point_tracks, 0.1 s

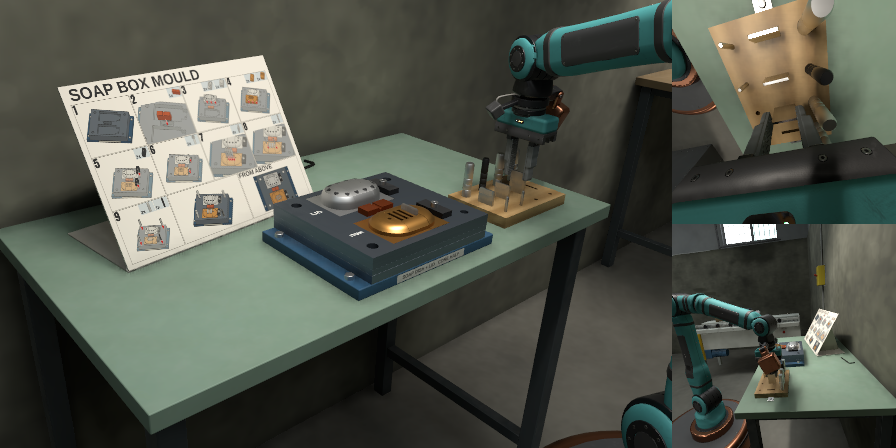R 364 -105 1307, -4 91 42, -65 -34 68, 33. Camera 1332, 3 -91 -42
0: (527.2, 111.5, 1.257)
1: (528.7, 174.1, 1.289)
2: (506.6, 166.4, 1.325)

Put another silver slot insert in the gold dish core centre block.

0: (523.1, 90.4, 1.220)
1: (517.8, 153.1, 1.264)
2: (508.9, 150.2, 1.278)
